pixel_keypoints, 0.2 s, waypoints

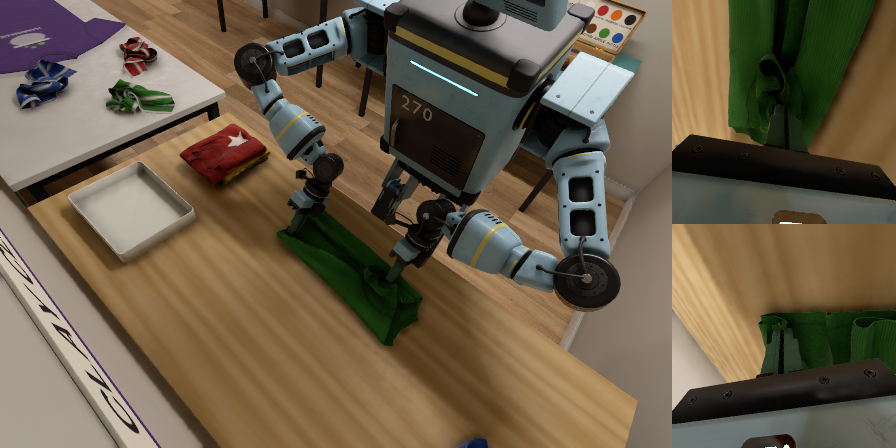R -120 15 1023, -48 78 40, 57 -7 82, 3. L 145 136 931, -41 76 51, 63 -16 76, 2. Base. Camera 844, 10 -62 -78

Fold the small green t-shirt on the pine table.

R476455499453507497461506503 L578528507556577504552579510 B500500500
